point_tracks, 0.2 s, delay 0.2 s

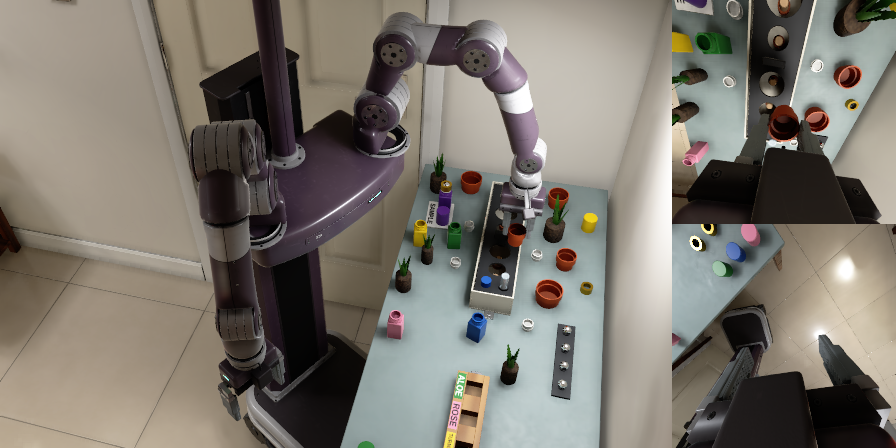R -147 312 1332, 5 70 71, -71 52 -47, 94. L 427 13 1706, 5 72 70, 96 16 -23, 42. Base. Camera 2210, -5 -70 -71
0: (246.3, 355.3, 1.247)
1: (278.3, 373.5, 1.359)
2: (230.8, 412.6, 1.306)
10: (522.9, 190.3, 1.623)
11: (529.7, 230.5, 1.699)
12: (503.0, 226.4, 1.713)
base: (0.000, 0.000, 0.000)

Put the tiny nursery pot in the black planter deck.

0: (246.4, 355.1, 1.247)
1: (278.3, 373.4, 1.359)
2: (230.8, 412.5, 1.306)
10: (513.8, 170.4, 1.703)
11: (520.0, 209.1, 1.781)
12: (495.9, 205.5, 1.794)
